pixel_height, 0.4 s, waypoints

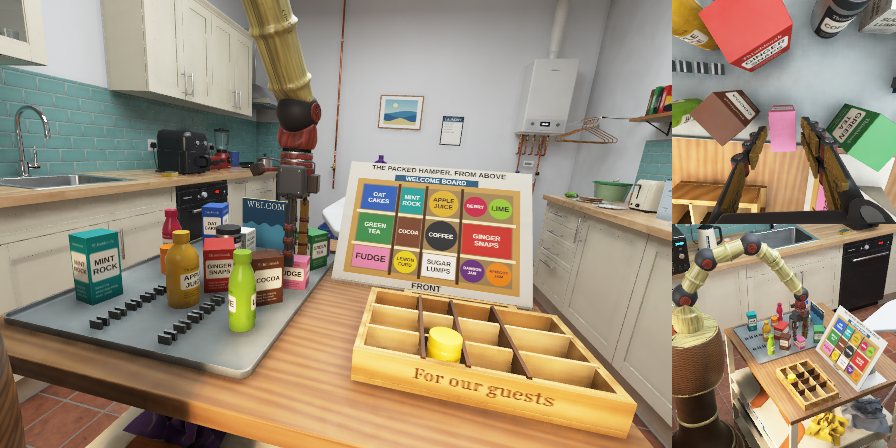R -77 210 637, 0 100 -1, 12 1 99, 54. Base. Camera 288, 1 22 97, 100 -7 0

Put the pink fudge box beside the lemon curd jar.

R292255069501499500480 B500500500
